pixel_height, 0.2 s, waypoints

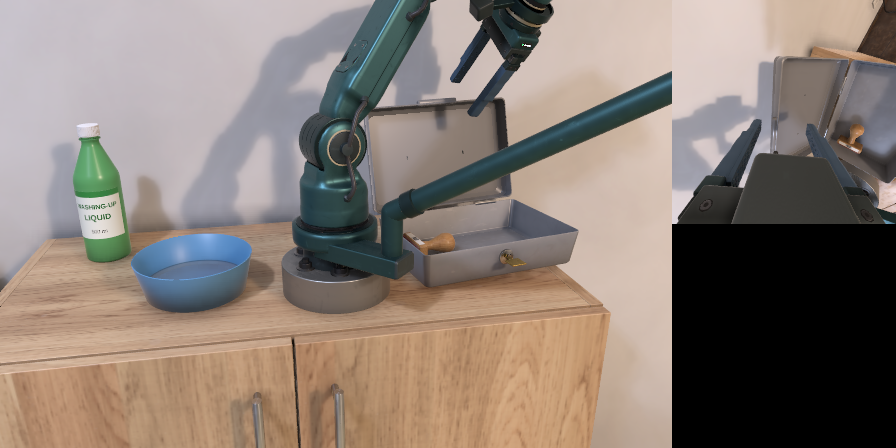R 205 125 937, -38 78 50, 25 61 -75, 64. Camera 360, -1 34 94, 100 3 0

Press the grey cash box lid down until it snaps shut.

R457107209499501499500
